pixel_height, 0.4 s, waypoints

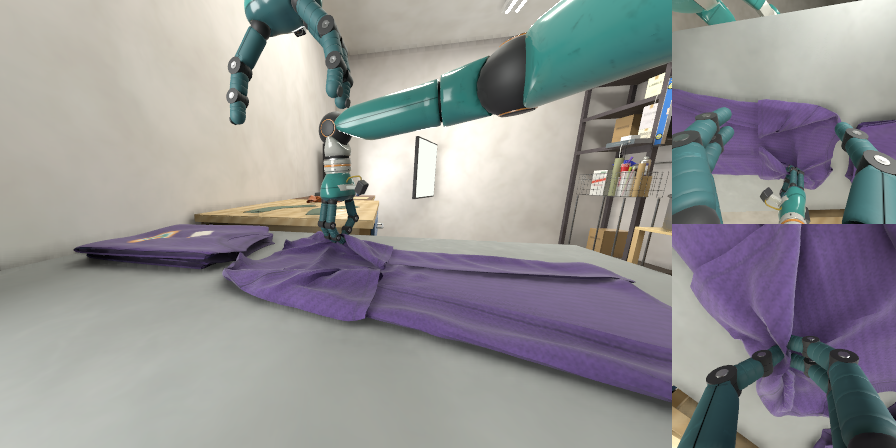R 12 122 510, 5 100 4, -73 7 -67, 0, tips 0 -8 142, 12 8 144, -12 10 144. L -58 -92 270, 1 99 -15, -93 6 36, 115, tips 0 67 145, 12 -65 146, -12 -65 147. Base. Head -28 10. Camera 167, 0 17 98, 100 0 0

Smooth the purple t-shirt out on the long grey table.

R337238044500498500500t500523485i500481491m500479490 L282100259500500500499t500500500i500500500m500500500 B500500500 E501500
